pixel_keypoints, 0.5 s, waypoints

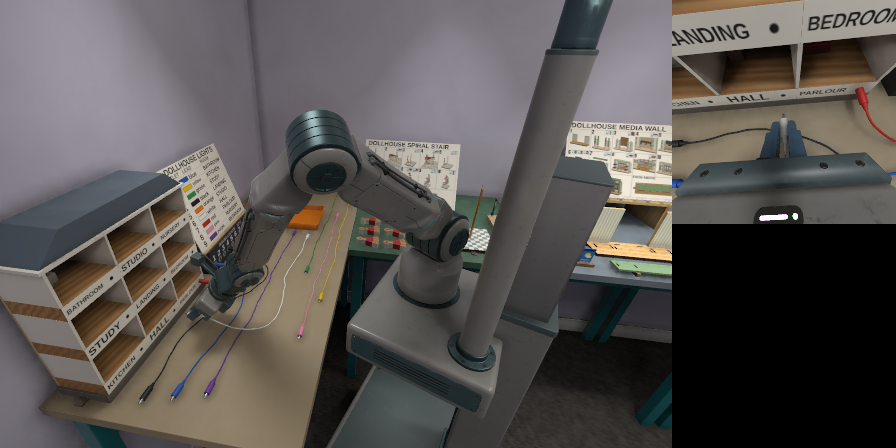R -354 222 786, -70 57 44, 16 -48 86, 11. Base. Camera 1426, 2 -87 -49

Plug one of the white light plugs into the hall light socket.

R375591505348630510352621498 B500500500
